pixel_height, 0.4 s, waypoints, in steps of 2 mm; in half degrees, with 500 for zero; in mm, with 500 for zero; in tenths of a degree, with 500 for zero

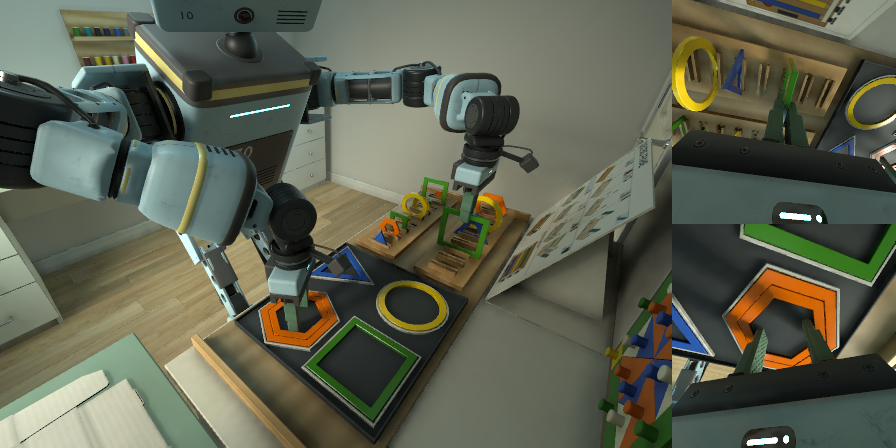R -70 428 402, 1 100 -1, -17 0 -98, 48. L 281 332 587, 0 100 0, -65 0 -76, 5. Base. Camera 1253, 0 51 86, 100 1 0

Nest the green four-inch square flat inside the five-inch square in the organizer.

R297308417500500500500 L459199480508472500495
